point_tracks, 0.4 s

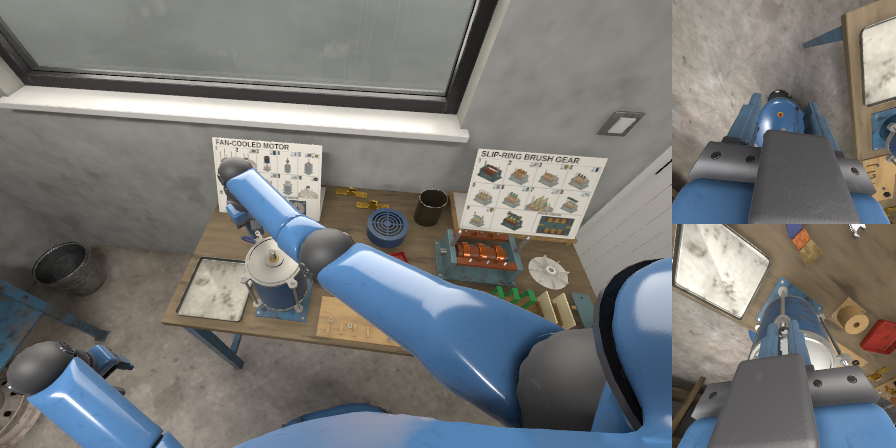R -228 21 844, -1 61 80, 79 -48 37, 14. L -498 342 656, -14 52 84, 58 -64 49, 58. Base. Head -13 53. Camera 953, 0 -60 -80
0: (245.4, 202.5, 0.749)
1: (249.9, 233.2, 0.838)
2: (260.6, 227.3, 0.851)
10: (79.5, 371.8, 0.555)
11: (127.5, 361.5, 0.675)
12: (94.0, 393.0, 0.637)
base: (0.000, 0.000, 0.000)
head: (-0.220, 0.921)

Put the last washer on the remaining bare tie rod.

0: (245.0, 203.4, 0.750)
1: (249.9, 233.7, 0.840)
2: (259.8, 228.3, 0.852)
10: (79.3, 372.0, 0.555)
11: (127.3, 361.6, 0.675)
12: (93.9, 393.1, 0.637)
head: (-0.218, 0.920)
